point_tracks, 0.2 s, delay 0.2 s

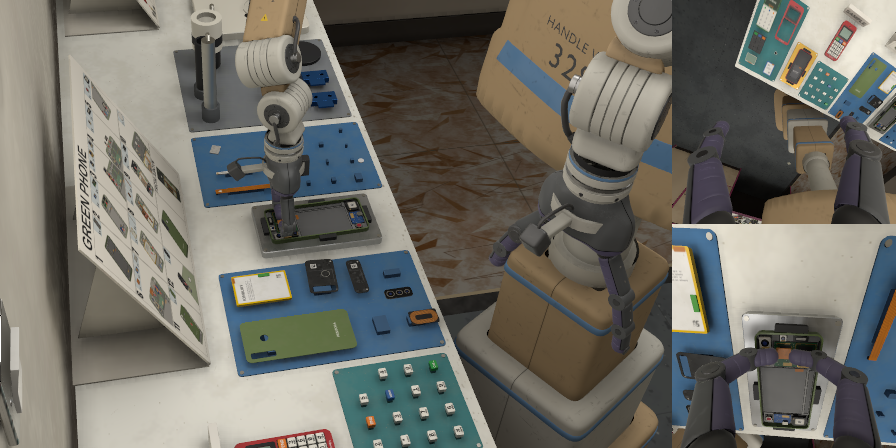R -89 1 1543, -6 75 66, -24 -65 72, 10, tips 0 -14 130, 0 13 130. L 218 70 927, -6 72 69, -69 -53 49, 126, tips 0 75 146, 0 -74 147. Base. Camera 1096, 6 -72 -69
0: (282.3, 165.4, 1.464)
1: (282.5, 229.6, 1.532)
2: (278.8, 217.6, 1.554)
3: (0.000, -0.014, 0.130)
4: (0.000, 0.013, 0.130)
10: (587.1, 205.1, 0.844)
11: (499.6, 254.2, 0.963)
12: (620.1, 338.7, 0.891)
13: (0.000, 0.075, 0.146)
14: (0.000, -0.074, 0.147)
base: (0.000, 0.000, 0.000)

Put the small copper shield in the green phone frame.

0: (281.9, 168.3, 1.469)
1: (281.4, 230.2, 1.541)
2: (279.1, 222.2, 1.555)
3: (0.000, -0.011, 0.128)
4: (0.000, 0.009, 0.128)
